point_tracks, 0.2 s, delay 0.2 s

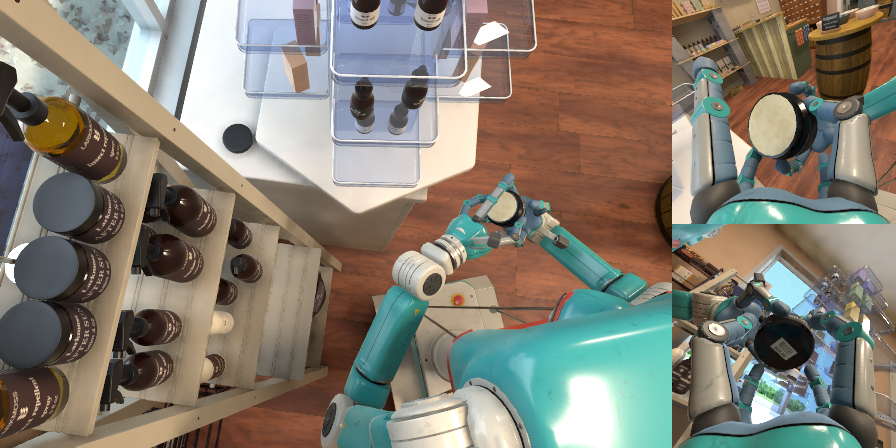R 325 -26 851, -61 -13 -78, -7 -97 22, 77, tips 0 -46 123, 45 0 123, 0 45 123, -45 0 123. L 311 -26 836, 79 -53 29, 59 56 -58, 59, tips 0 36 123, 85 0 118, 0 -36 123, -75 0 122. Camera 1784, 0 -22 -98
0: (524.8, 218.1, 0.945)
1: (511.1, 234.4, 0.841)
2: (503.1, 184.6, 0.862)
3: (0.000, -0.046, 0.123)
4: (0.045, 0.000, 0.123)
5: (0.000, 0.045, 0.123)
6: (-0.045, 0.000, 0.123)
10: (456.5, 244.6, 0.801)
11: (520.4, 221.0, 0.813)
12: (485.9, 198.1, 0.859)
13: (0.000, 0.036, 0.123)
14: (0.085, 0.000, 0.118)
15: (0.000, -0.036, 0.123)
16: (-0.075, 0.000, 0.122)

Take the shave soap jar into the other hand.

0: (523.3, 217.4, 0.936)
1: (509.3, 234.5, 0.831)
2: (501.1, 182.6, 0.853)
3: (0.000, -0.047, 0.123)
4: (0.047, 0.000, 0.123)
5: (0.000, 0.047, 0.123)
6: (-0.047, 0.000, 0.123)
10: (456.6, 244.6, 0.800)
11: (517.1, 218.8, 0.817)
12: (489.1, 200.1, 0.854)
13: (0.000, 0.002, 0.107)
15: (0.000, 0.011, 0.095)
